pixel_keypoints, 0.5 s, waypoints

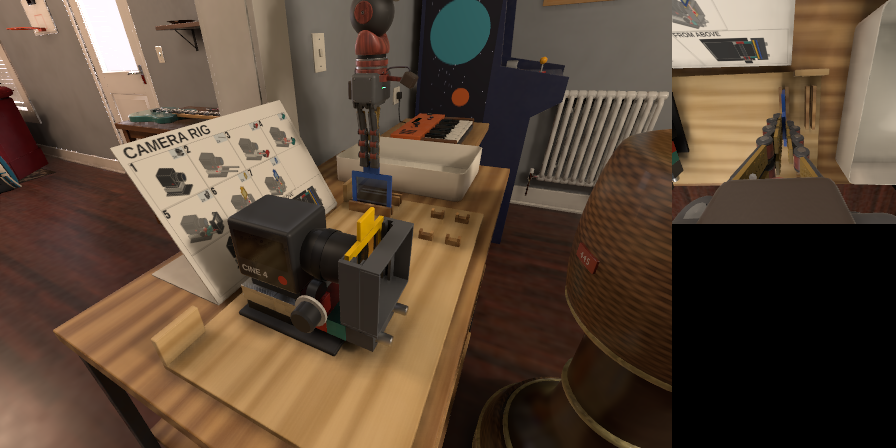R 80 -149 735, 5 87 49, 48 -45 75, 5. Camera 394, -6 -86 -50

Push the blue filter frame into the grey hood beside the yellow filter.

R537257383535355397539352391
